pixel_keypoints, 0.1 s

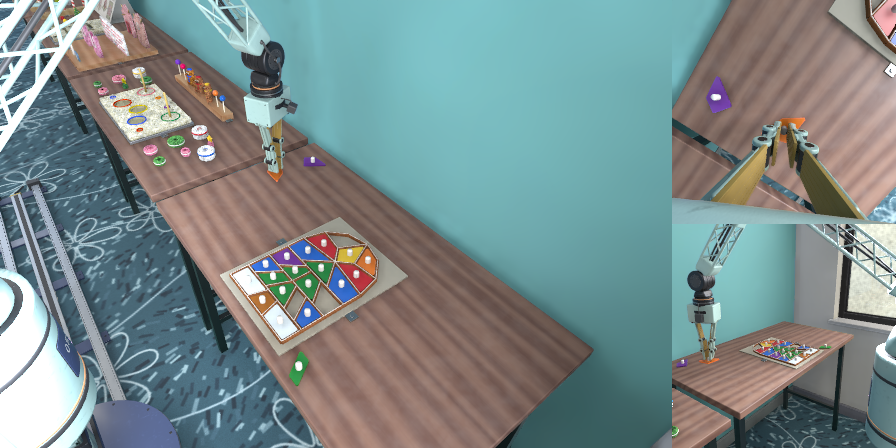R -190 -190 1396, 1 75 66, -45 59 -67, 13. Base. Camera 863, 0 -75 -66

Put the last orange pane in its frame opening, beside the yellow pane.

R443362475449411474445417477 B500500500
